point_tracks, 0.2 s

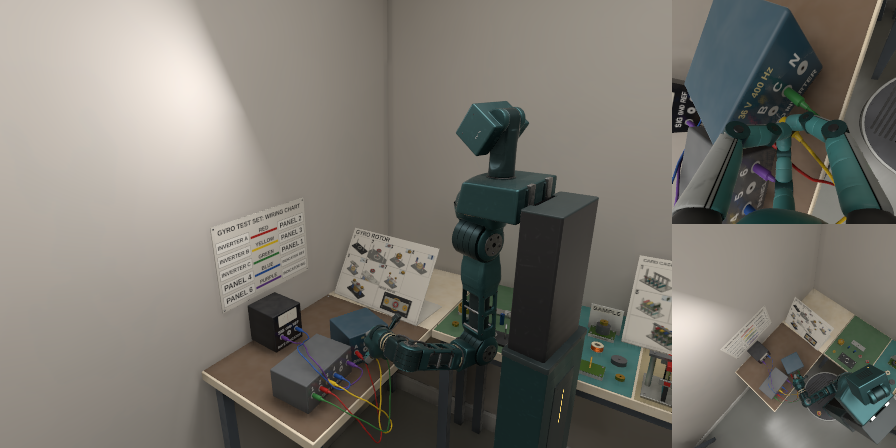R 111 402 1320, -20 48 85, 43 82 -36, 0, tips 0 1 143, 10 6 150, -10 6 150. Base. Camera 867, -4 -95 -31
0: (381.2, 340.9, 1.218)
1: (368.6, 347.2, 1.324)
2: (371.5, 353.1, 1.317)
3: (0.000, 0.001, 0.143)
4: (0.010, 0.006, 0.150)
5: (-0.010, 0.006, 0.150)
base: (0.000, 0.000, 0.000)

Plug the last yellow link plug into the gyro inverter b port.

0: (381.2, 339.2, 1.223)
1: (365.7, 342.8, 1.332)
2: (373.2, 357.0, 1.313)
3: (0.000, 0.014, 0.134)
4: (-0.024, -0.014, 0.119)
5: (0.024, -0.014, 0.119)
